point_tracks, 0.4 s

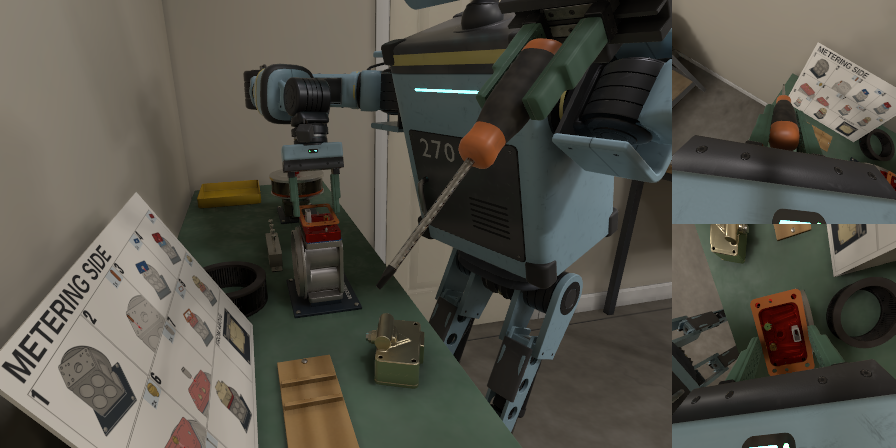R -37 -29 812, 8 99 8, -98 9 -17, 65. L 129 -91 304, -61 79 -12, -53 -28 80, 29. Base. Camera 1276, -3 -94 -35
0: (310.0, 144.1, 0.803)
1: (337.2, 205.8, 0.819)
2: (293.2, 209.7, 0.805)
10: (604.2, -24.9, 0.319)
11: (487.6, 93.8, 0.324)
12: (547.5, 96.8, 0.285)
base: (0.000, 0.000, 0.000)

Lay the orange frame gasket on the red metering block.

0: (311.6, 147.9, 0.805)
1: (338.2, 209.4, 0.822)
2: (295.3, 213.2, 0.808)
10: (604.5, -25.2, 0.319)
11: (497.7, 93.9, 0.317)
12: (535.7, 95.7, 0.292)
